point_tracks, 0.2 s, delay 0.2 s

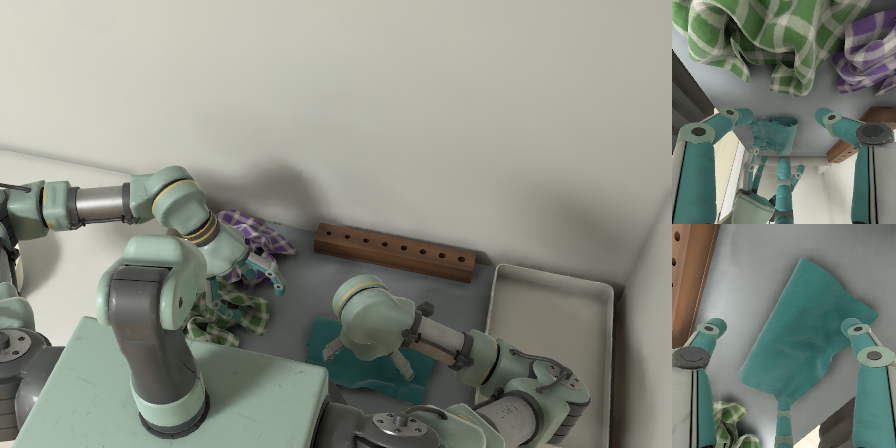R 61 197 1335, 8 33 94, -23 92 -31, 140, tips 0 -78 148, 67 39 148, -67 39 148. L -138 114 1359, 45 66 60, -23 -57 79, 79, tips 0 48 147, 41 -24 147, -42 -24 147. Camera 1205, 0 -65 -76
0: (368.8, 326.1, 1.223)
1: (381.8, 295.8, 1.360)
2: (361.1, 389.0, 1.311)
3: (0.000, -0.078, 0.148)
4: (0.067, 0.039, 0.148)
5: (-0.067, 0.039, 0.148)
10: (214.6, 245.0, 1.287)
11: (248.9, 272.5, 1.398)
12: (257.6, 309.7, 1.320)
13: (0.000, 0.048, 0.147)
14: (0.041, -0.024, 0.147)
15: (-0.042, -0.024, 0.147)

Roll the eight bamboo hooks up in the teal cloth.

0: (366.2, 318.5, 1.231)
1: (378.8, 291.6, 1.367)
2: (359.4, 378.7, 1.321)
3: (0.000, -0.073, 0.147)
4: (0.064, 0.036, 0.147)
5: (-0.062, 0.036, 0.147)
10: (214.5, 244.9, 1.287)
11: (248.8, 272.3, 1.399)
12: (257.6, 309.8, 1.320)
14: (0.042, -0.024, 0.147)
